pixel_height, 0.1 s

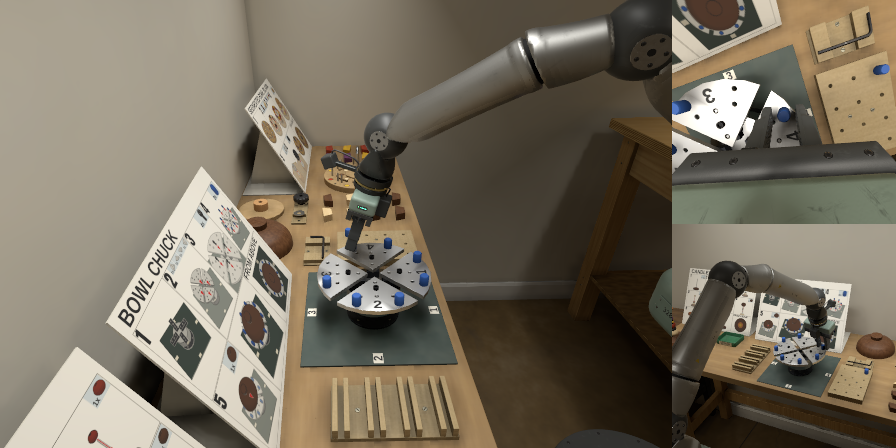R 24 444 710, -25 97 6, 24 0 97, 28. Base. Camera 556, -1 50 87, 100 2 0

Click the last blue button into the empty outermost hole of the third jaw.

R352230130500500500500 B500500500
